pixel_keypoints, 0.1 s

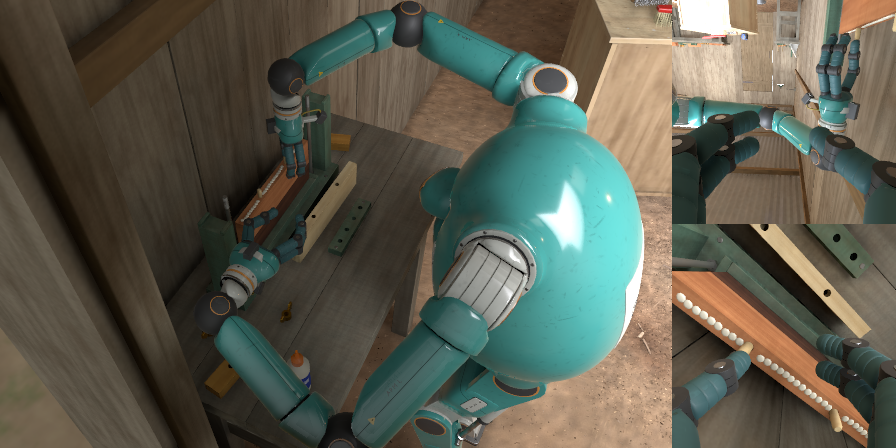R -103 -140 1392, -2 62 78, 33 74 -58, 51, tips 0 -35 146, 12 33 147, -12 33 146. L -96 -8 1171, 44 -66 60, -90 -34 28, 38, tips 0 29 146, 12 -27 147, -12 -27 147. Base. Camera 1162, 0 -66 -75

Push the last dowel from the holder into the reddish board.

R450342501449390498458418499t500505500i500501500m500499500 L414558500436485499460498501t500500500i500499500m500499500
